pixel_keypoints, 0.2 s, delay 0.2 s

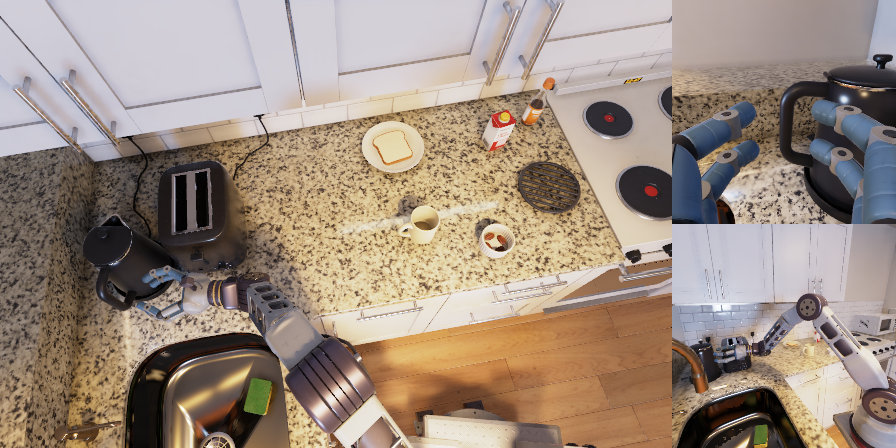R -437 165 981, -100 3 7, 0 -90 43, 44, tips 18 -30 147, 18 30 146, -18 30 146, -18 -30 146. Base. Camera 1131, -4 -43 -90

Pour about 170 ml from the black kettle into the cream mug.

R344614533294630537300592535t500500500i500500500m500500500r500500500 B500500500
